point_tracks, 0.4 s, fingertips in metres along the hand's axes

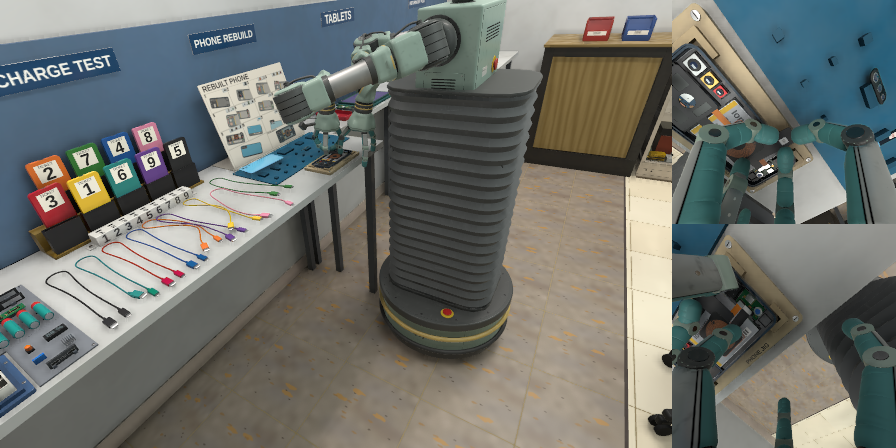R 77 -249 1275, -8 81 58, 95 23 -19, 130, tips 0 -62 150, 68 39 146, -67 39 146. L -30 -264 1326, 2 79 61, -81 -35 47, 17, tips 0 17 132, 14 -7 132, -15 -7 132. Base. Camera 1310, -8 -84 -54
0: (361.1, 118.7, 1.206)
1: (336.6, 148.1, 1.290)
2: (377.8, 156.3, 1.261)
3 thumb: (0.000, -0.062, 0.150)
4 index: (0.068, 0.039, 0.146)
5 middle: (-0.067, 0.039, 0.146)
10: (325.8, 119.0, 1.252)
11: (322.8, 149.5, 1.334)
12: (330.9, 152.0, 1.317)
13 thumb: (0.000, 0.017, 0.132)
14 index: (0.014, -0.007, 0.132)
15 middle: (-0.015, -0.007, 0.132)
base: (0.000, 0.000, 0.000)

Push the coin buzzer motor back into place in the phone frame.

0: (360.7, 117.8, 1.205)
1: (336.8, 147.9, 1.290)
2: (378.9, 155.1, 1.258)
3 thumb: (0.000, -0.068, 0.149)
4 index: (0.067, 0.039, 0.146)
10: (325.8, 119.0, 1.252)
11: (324.5, 150.0, 1.331)
12: (329.3, 151.5, 1.320)
13 thumb: (0.000, 0.015, 0.131)
14 index: (0.011, -0.005, 0.129)
15 middle: (-0.010, -0.005, 0.129)
